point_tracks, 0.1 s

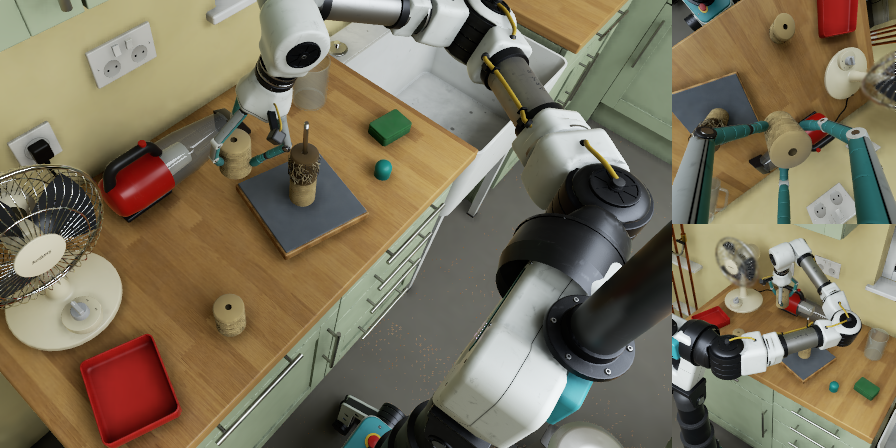R -174 -125 935, -42 43 80, -87 -43 -23, 53, tips 0 -33 199, 29 16 199, -28 16 199. Camera 995, 9 -55 -83
0: (255.5, 110.3, 0.839)
1: (253.9, 160.8, 0.943)
2: (215.5, 141.6, 0.927)
3: (0.000, -0.033, 0.199)
4: (0.029, 0.016, 0.199)
5: (-0.028, 0.016, 0.199)

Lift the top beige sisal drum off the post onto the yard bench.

0: (244.1, 147.6, 0.886)
1: (239.8, 190.3, 0.989)
2: (210.3, 176.5, 0.975)
3: (0.000, -0.020, 0.196)
4: (0.012, 0.007, 0.195)
5: (-0.012, 0.008, 0.194)
